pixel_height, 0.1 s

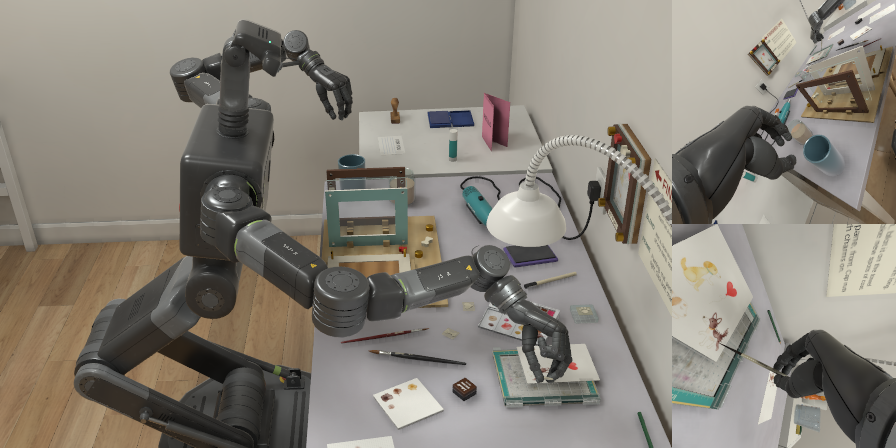R 328 1029 1102, -6 72 -69, 99 -7 -16, 3, tips 15 36 125, 24 53 125, 6 55 125, -10 40 65, -21 39 58. L -44 900 2014, 21 96 -20, -70 29 65, 22, tips 15 -28 124, 24 -65 125, 6 -65 125, -10 -41 66, -21 -39 60. Base. Camera 1117, -3 53 85, 100 5 0

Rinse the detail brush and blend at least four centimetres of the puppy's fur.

R545376085500500500497t500502499i500498500m500500500r500500500l501500501 L337113217500500500501t500500500i500500500m500500500r500500500l499500500 B500500500
